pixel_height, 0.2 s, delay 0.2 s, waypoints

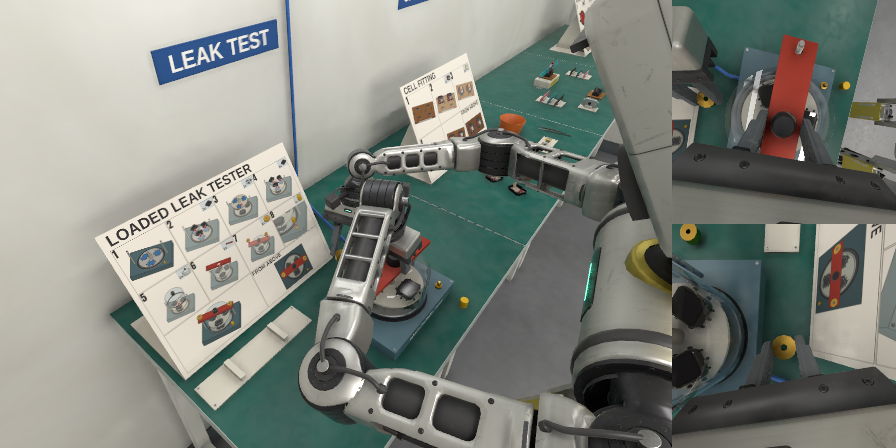R 24 656 685, -18 91 -38, -91 -1 41, 30. L 126 586 590, 22 94 27, 76 0 -64, 46. Base. Camera 708, 1 64 77, 100 -1 0

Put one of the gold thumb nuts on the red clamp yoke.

R341252053499500500470 L392259123500500500490 B500500500
